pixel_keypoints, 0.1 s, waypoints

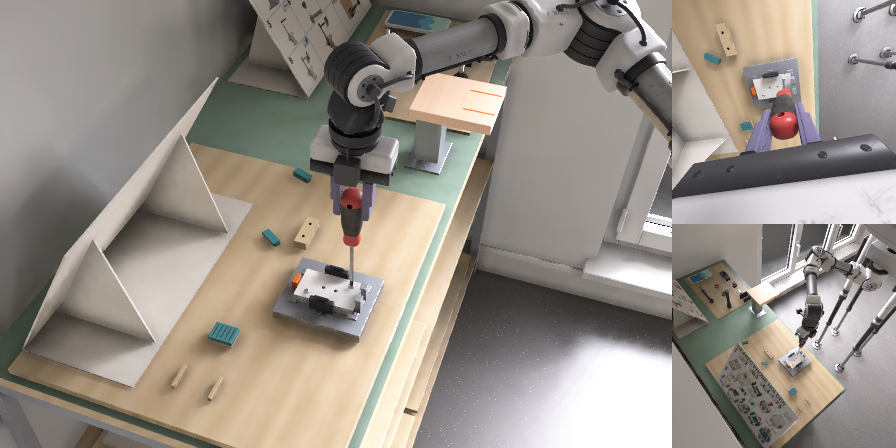R 24 -23 1134, -1 72 69, 96 21 -20, 31. Base. Camera 1841, 0 -72 -70

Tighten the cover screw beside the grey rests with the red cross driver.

R519372497502470494531473501 B500500500
